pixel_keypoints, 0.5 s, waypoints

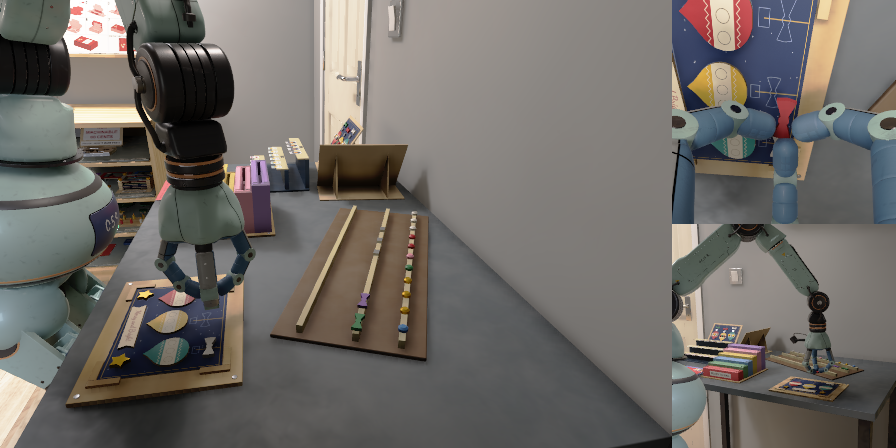R -154 91 511, -2 92 40, 97 11 -20, 11, tips 0 -15 133, 12 8 132, -9 6 131. Base. Camera 336, 2 -92 -40

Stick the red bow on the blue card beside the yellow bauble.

R356477494359610496378616493t500502499i499497499m500500499 B500500500
